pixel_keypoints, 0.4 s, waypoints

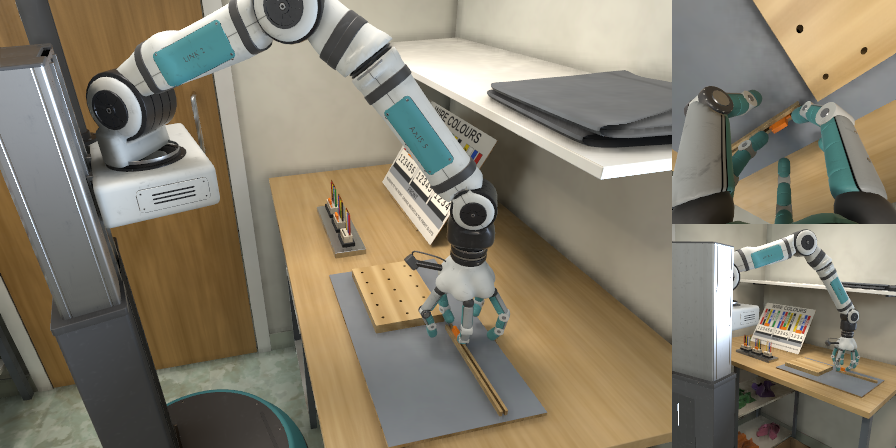R 231 188 865, 4 88 48, 98 -13 16, 94, tips 0 -54 147, 27 -8 147, 33 45 147, -32 45 146, -27 -9 147. Base. Camera 630, -4 -88 -48

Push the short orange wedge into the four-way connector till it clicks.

R628572502595659502650644501t500500500i496501501m499500500r500500500l503501501
